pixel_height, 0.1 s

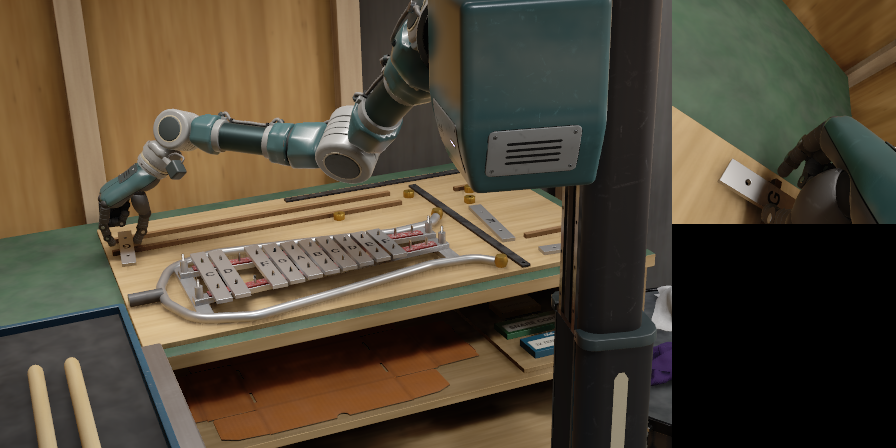R -409 648 1629, -10 99 12, -96 -6 -26, 16, tips 15 25 124, 15 69 126, 6 43 74, -10 40 66, -21 39 59. Base. Camera 692, -2 37 93, 100 5 0

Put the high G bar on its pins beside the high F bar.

R125243033500500500501t500500500i500500499m500500500r500500500l499500500
